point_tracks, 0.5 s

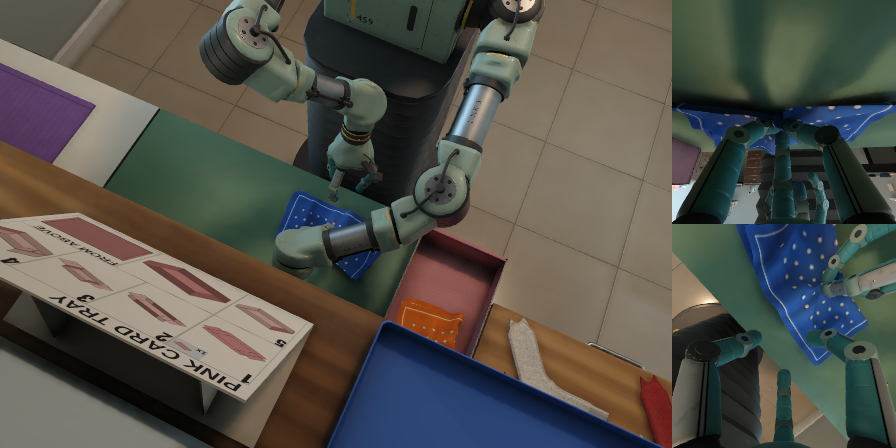R 16 -85 1257, -15 62 77, -99 -7 -14, 58, tips 0 -37 146, 32 18 146, -32 19 146. L -25 41 1257, 20 -6 98, -98 4 21, 2, tips 0 6 147, 7 -8 147, -7 -6 148. Base. Camera 1191, 3 -39 -92
0: (351.6, 145.4, 1.164)
1: (359.5, 186.1, 1.262)
2: (324.8, 183.3, 1.251)
3: (0.000, -0.037, 0.146)
4: (0.032, 0.018, 0.146)
5: (-0.032, 0.019, 0.146)
10: (310.3, 247.1, 1.140)
11: (319.0, 241.7, 1.259)
12: (328.5, 241.4, 1.255)
13: (0.000, 0.006, 0.147)
14: (0.007, -0.008, 0.147)
15: (-0.007, -0.006, 0.148)
base: (0.000, 0.000, 0.000)

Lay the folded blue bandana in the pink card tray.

0: (353.4, 162.5, 1.174)
1: (358.3, 206.1, 1.264)
2: (324.1, 202.2, 1.250)
3: (0.000, -0.036, 0.146)
4: (0.031, 0.018, 0.146)
5: (-0.031, 0.018, 0.146)
10: (306.7, 253.2, 1.142)
11: (318.4, 241.1, 1.259)
12: (329.1, 240.8, 1.252)
13: (0.000, -0.008, 0.140)
14: (-0.008, 0.005, 0.137)
15: (0.010, 0.006, 0.137)
